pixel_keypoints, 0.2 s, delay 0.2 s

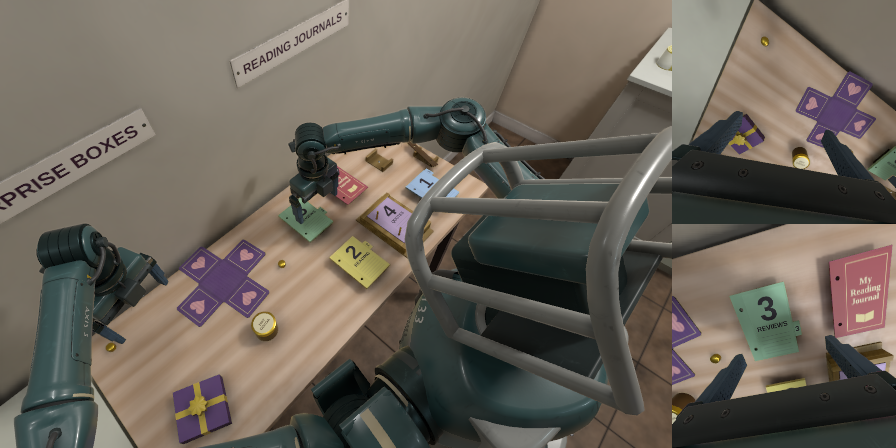R -48 -50 929, 2 57 82, 69 -61 40, 110. L -358 152 676, 1 57 83, 39 -76 52, 110. Base. Camera 822, -1 -57 -82

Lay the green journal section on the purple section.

R467430524452500523489455522 L271579500
